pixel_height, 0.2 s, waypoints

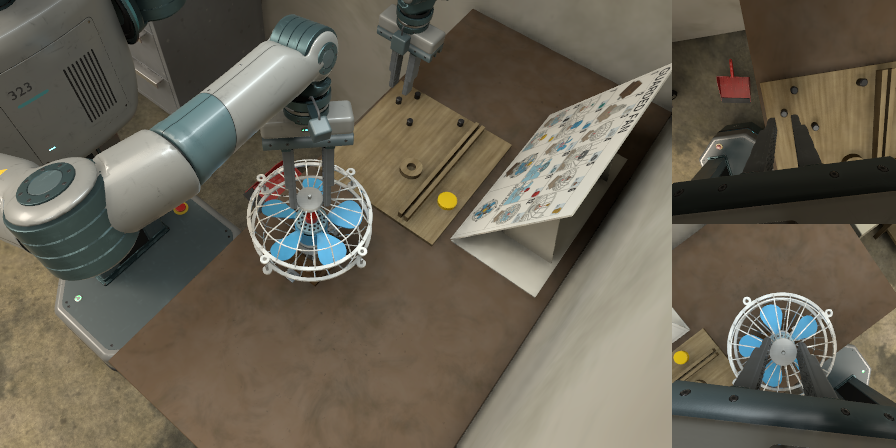R -21 739 465, 2 97 -24, -99 0 -10, 42. L 168 882 852, 0 100 0, 78 0 -63, 24. Base. Camera 952, 3 87 49, 100 -3 0

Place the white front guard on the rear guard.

R310202198500501500490 L400083070 B500500500
